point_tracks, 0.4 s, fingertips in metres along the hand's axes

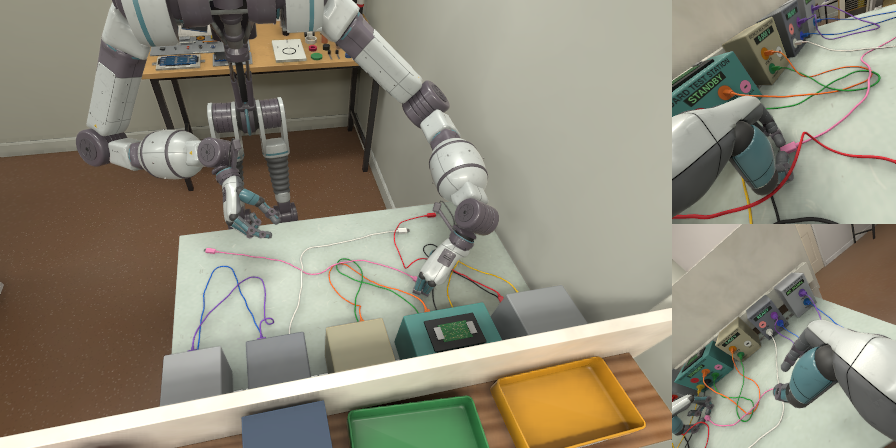R -180 6 1055, 82 52 22, -38 80 -46, 13, tips 21 35 153, 23 82 155, 9 54 93. L 244 173 1108, -16 58 80, 53 -64 56, 0, tips 24 -42 132, 27 -71 135, 9 -54 86. Base. Camera 943, 4 -65 -76
0: (229.5, 201.8, 1.028)
1: (271.4, 220.5, 1.062)
2: (265.7, 230.3, 1.047)
3 thumb: (0.021, 0.035, 0.153)
4 index: (0.023, 0.082, 0.155)
5 middle: (0.009, 0.054, 0.093)
10: (436.2, 262.8, 1.012)
11: (422.0, 281.0, 1.114)
12: (419.1, 286.1, 1.102)
13 thumb: (0.024, -0.042, 0.132)
14 index: (0.027, -0.071, 0.135)
15 middle: (0.009, -0.054, 0.086)
base: (0.000, 0.000, 0.000)

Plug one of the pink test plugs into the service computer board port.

0: (230.7, 205.0, 1.024)
1: (271.8, 225.6, 1.055)
2: (266.8, 233.6, 1.042)
3 thumb: (0.022, 0.041, 0.152)
4 index: (0.024, 0.076, 0.153)
5 middle: (0.009, 0.054, 0.091)
10: (436.0, 263.4, 1.013)
11: (421.8, 281.5, 1.115)
12: (419.0, 286.6, 1.104)
13 thumb: (0.025, -0.048, 0.131)
14 index: (0.028, -0.065, 0.132)
15 middle: (0.009, -0.053, 0.080)
